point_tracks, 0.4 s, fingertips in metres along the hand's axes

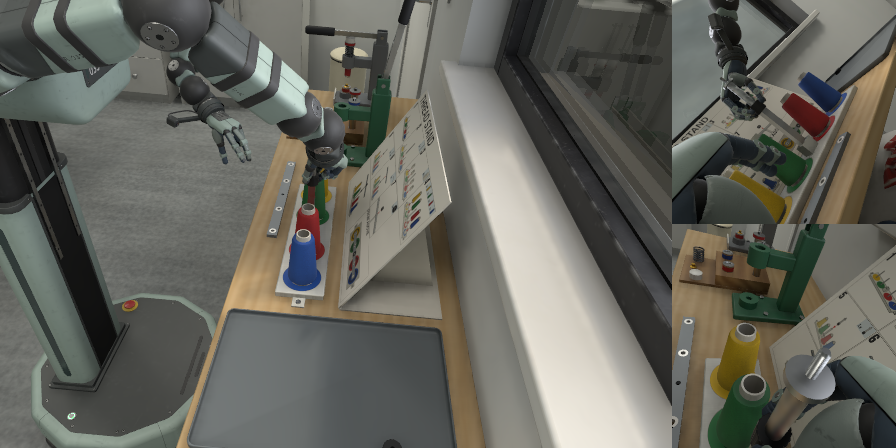R -46 -94 936, -46 53 71, 66 -34 68, 18, tips 12 23 104, 20 53 106, 6 56 106, -8 34 55. L -238 -153 1116, 29 92 28, -64 -3 77, 81, tips 13 11 103, 20 -89 104, 5 -89 105, -8 -34 56. Base. Camera 1430, 7 -78 -62
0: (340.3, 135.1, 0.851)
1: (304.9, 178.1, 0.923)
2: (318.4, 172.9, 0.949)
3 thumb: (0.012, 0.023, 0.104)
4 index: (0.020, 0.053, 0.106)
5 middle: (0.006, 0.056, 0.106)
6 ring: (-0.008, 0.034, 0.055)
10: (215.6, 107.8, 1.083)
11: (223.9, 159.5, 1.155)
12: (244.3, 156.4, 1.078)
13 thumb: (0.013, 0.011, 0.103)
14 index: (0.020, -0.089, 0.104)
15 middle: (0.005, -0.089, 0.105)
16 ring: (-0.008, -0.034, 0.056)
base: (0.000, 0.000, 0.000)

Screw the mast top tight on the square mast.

0: (329.0, 140.3, 0.833)
1: (306.3, 175.7, 0.931)
2: (316.6, 175.6, 0.938)
3 thumb: (0.018, 0.060, 0.085)
4 index: (0.017, 0.035, 0.098)
5 middle: (0.005, 0.035, 0.095)
6 ring: (-0.008, 0.034, 0.051)
10: (215.3, 107.7, 1.083)
11: (223.6, 159.5, 1.154)
12: (244.0, 156.4, 1.077)
13 thumb: (0.013, 0.010, 0.103)
16 ring: (-0.008, -0.033, 0.056)
